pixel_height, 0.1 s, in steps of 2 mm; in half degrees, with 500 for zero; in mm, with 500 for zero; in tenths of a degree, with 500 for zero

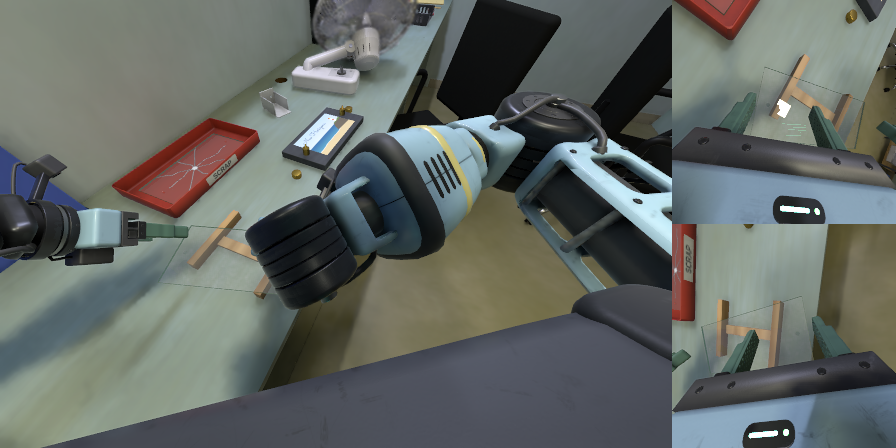R -63 333 204, -17 82 54, 96 25 -8, 75. L -311 333 221, 27 82 50, 96 -26 -8, 74. Base. Camera 1186, 0 81 59, 100 0 0

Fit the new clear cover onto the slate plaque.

R299244421500500500500 L165236421500500500500
